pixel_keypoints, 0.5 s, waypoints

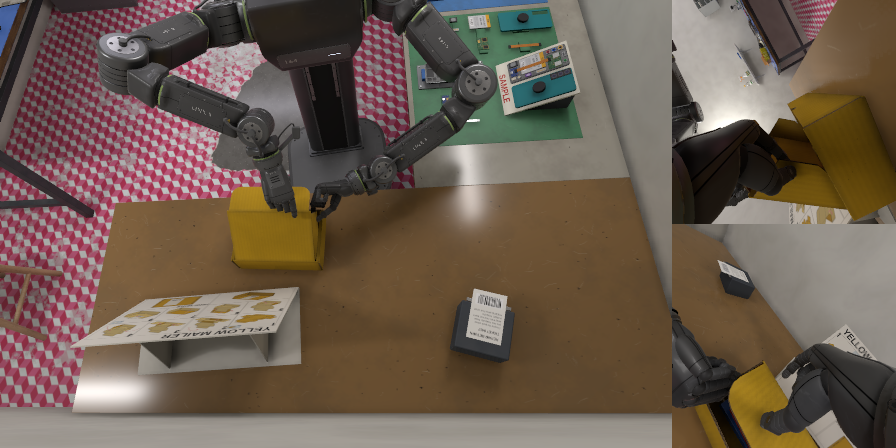R -107 -49 1004, 10 41 91, 30 85 -42, 32, tips 13 8 105, 13 70 106, 5 36 62, -9 33 55, -18 33 50. L -49 -17 1071, -44 89 -7, 89 43 -17, 0, tips 14 -34 102, 14 -44 103, 5 -38 53, -9 -36 47, -18 -35 42. Base. Camera 1089, -11 -37 -92

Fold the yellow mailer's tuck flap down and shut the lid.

R450436524454476510455487522t501524496i501479497m500500495r500500497l501500497 L500424499483490499476485499t502479490i506525483m500500500r500501500l500500500 B500500500
